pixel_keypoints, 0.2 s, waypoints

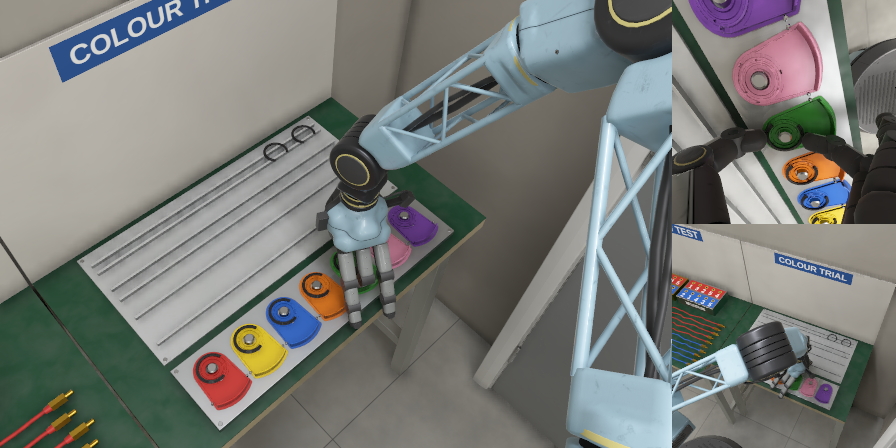R 19 64 1115, -9 59 80, 34 77 -54, 42, tips 0 -33 157, 30 118 162, 0 32 159, -30 119 162. Camera 951, 6 -58 -81

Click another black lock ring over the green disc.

R518490496506535493515567500t500502500i500500500m500497501r500502499
